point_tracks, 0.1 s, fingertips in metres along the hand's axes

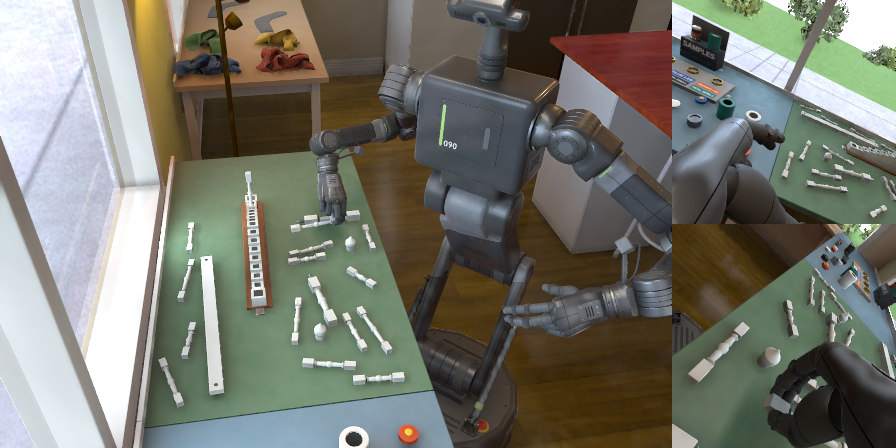R 1 -17 1761, -4 83 56, 26 55 -80, 10, tips 15 34 124, 24 59 126, 7 59 125, -10 40 59, -21 40 53. L 377 150 1172, -55 1 84, 78 -37 51, 96, tips 15 12 123, 23 -106 124, 6 -106 125, -10 -40 66, -22 -39 60. Base. Camera 1893, 0 -80 -59
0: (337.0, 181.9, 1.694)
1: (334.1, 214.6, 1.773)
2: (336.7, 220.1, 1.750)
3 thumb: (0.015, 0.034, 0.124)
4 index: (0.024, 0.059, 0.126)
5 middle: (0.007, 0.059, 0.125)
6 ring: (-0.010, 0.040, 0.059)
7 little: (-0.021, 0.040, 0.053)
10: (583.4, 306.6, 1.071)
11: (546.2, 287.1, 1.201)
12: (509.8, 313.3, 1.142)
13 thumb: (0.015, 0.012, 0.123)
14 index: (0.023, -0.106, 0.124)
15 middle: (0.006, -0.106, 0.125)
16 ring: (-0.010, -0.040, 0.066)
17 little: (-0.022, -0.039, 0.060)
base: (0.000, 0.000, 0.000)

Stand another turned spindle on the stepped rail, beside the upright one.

0: (328.0, 169.4, 1.694)
1: (330.6, 205.3, 1.762)
2: (331.6, 208.4, 1.745)
3 thumb: (0.017, 0.056, 0.116)
4 index: (0.022, 0.048, 0.122)
5 middle: (0.006, 0.049, 0.120)
6 ring: (-0.010, 0.041, 0.058)
7 little: (-0.021, 0.041, 0.052)
10: (583.3, 306.6, 1.071)
11: (546.2, 287.1, 1.201)
12: (509.7, 313.3, 1.142)
17 little: (-0.021, -0.039, 0.059)
